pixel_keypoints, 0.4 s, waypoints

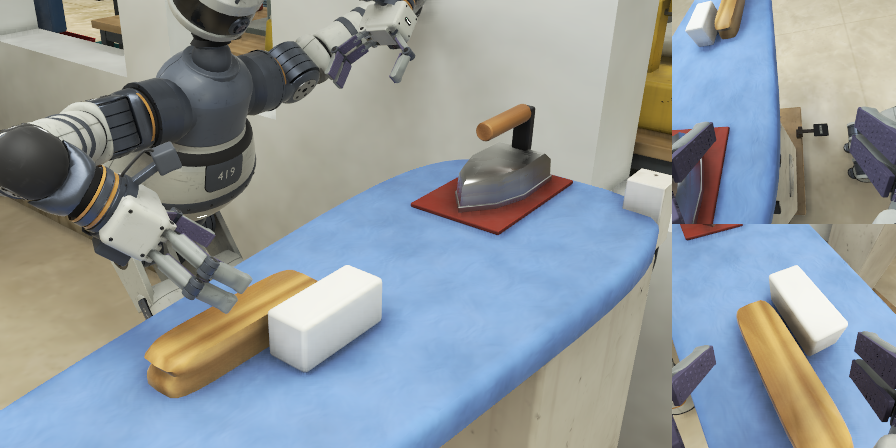R -123 46 851, 72 45 53, 36 41 -83, 120. L 45 -241 1297, -37 88 -29, -75 -10 65, 120. Camera 514, -1 -90 -44

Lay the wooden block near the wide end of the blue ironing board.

R326554538398577533431668537 L551200500
